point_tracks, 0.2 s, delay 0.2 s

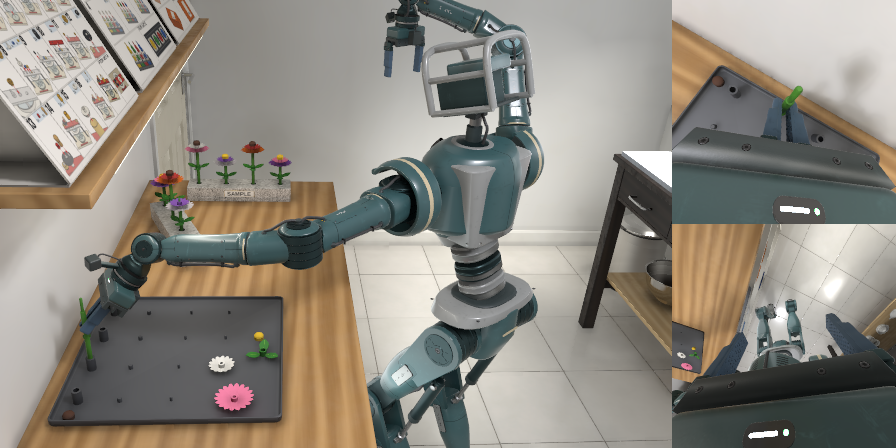R 191 -441 1827, -4 89 45, 75 -27 60, 110. L -505 206 1296, -65 76 9, -38 -43 82, 8. Base. Camera 899, 4 -89 -45
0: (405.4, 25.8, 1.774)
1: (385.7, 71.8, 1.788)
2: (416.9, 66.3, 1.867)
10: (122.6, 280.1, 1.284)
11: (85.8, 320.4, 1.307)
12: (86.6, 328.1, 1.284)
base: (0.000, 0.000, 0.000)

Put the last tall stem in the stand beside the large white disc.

0: (405.5, 25.8, 1.774)
1: (385.8, 71.9, 1.788)
2: (417.0, 66.4, 1.867)
10: (121.1, 266.0, 1.271)
11: (84.0, 308.0, 1.290)
12: (84.6, 313.4, 1.274)
